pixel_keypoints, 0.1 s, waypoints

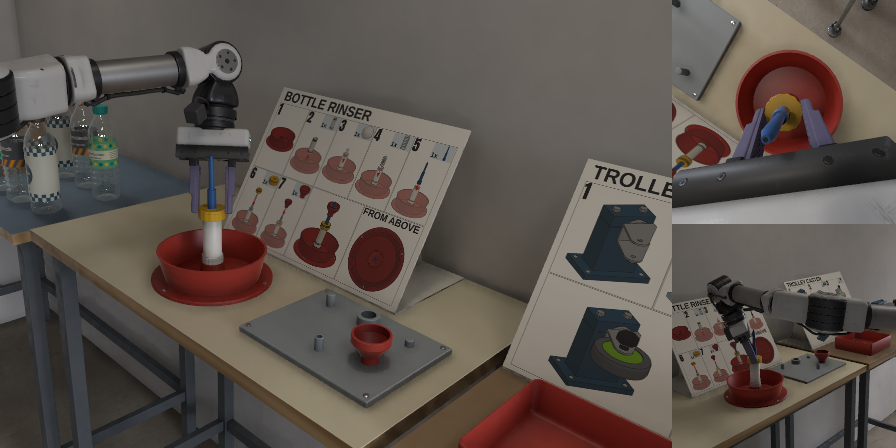R -196 -28 1044, -3 100 -1, -100 -3 -7, 40. Base. Camera 1287, 5 -93 -36

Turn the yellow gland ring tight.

R390360498391476491363468509 B500500500
